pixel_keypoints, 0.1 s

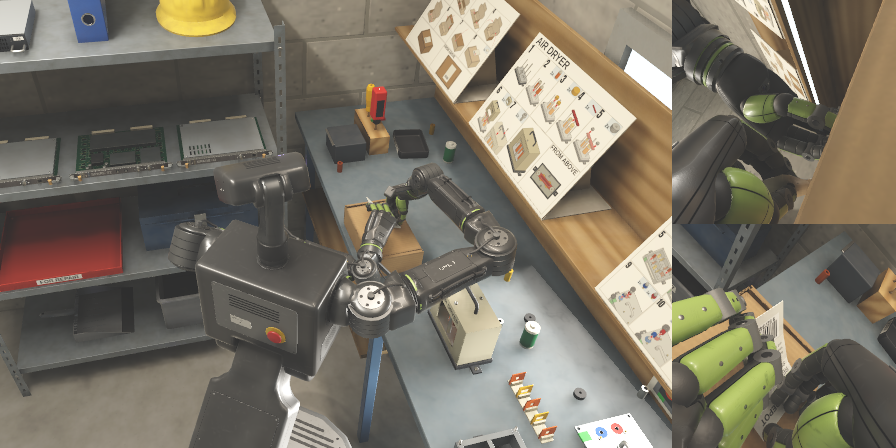R 174 -17 1781, 0 79 61, -46 -54 71, 17, tips 15 31 124, 21 62 125, 4 63 125, -13 63 122, -27 65 109. L 113 -27 1750, -21 -43 88, -62 76 22, 0, tips 13 -45 122, 20 -55 123, 5 -55 125, -12 -47 120, -27 -55 109. Base. Camera 2121, 4 -74 -67

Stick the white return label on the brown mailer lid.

R562439501564497500555485503t500500500i500500500m500500500r500501500l500500500 L551512500t498487494i499508497m500519487r500497502l500500500 B500500500
